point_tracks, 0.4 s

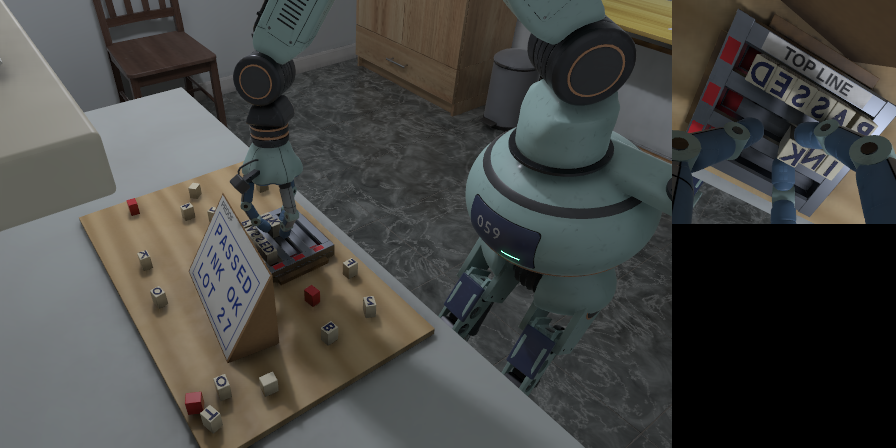R -100 -1 913, 1 86 51, -56 -42 71, 25, tips 0 -25 146, 15 9 147, -17 9 147. Base. Camera 1429, 0 -78 -62
0: (270.7, 157.1, 0.851)
1: (282.3, 228.1, 0.896)
2: (269.3, 216.9, 0.929)
3: (0.000, -0.025, 0.146)
4: (0.015, 0.009, 0.147)
5: (-0.017, 0.009, 0.147)
base: (0.000, 0.000, 0.000)

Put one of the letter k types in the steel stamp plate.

0: (270.1, 158.1, 0.855)
1: (279.5, 226.9, 0.906)
2: (270.9, 219.4, 0.928)
4: (0.008, 0.008, 0.144)
5: (-0.010, 0.009, 0.144)
